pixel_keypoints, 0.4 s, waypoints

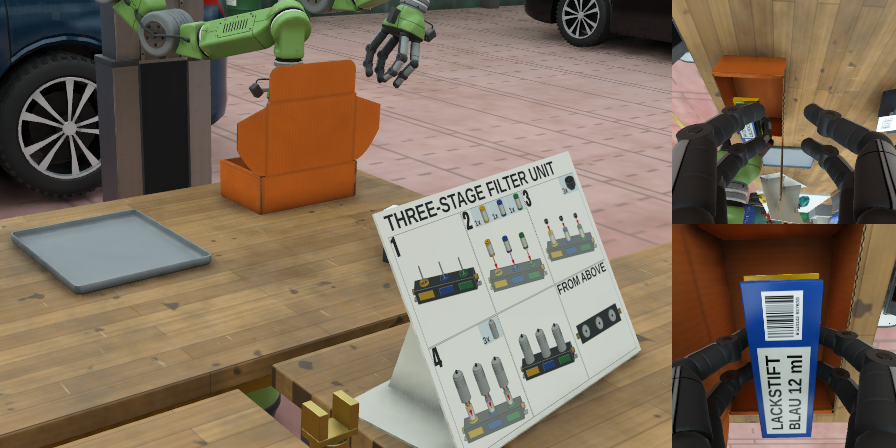R -102 -169 1942, -3 94 33, -60 -28 75, 53, tips 18 -34 146, 18 34 146, -18 35 146, -18 -34 146. L 101 -312 1931, -39 92 8, 60 32 -73, 34, tips 19 25 146, 18 -25 146, -18 -25 146, -18 25 146. Base. Camera 602, 3 -94 -33

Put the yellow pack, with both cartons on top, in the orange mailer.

R454337507460425510445415504t500510498i498483496m498484497r498517496 L570200500556283499538274501t500500500i500500500m500500500r500501500 B500499500
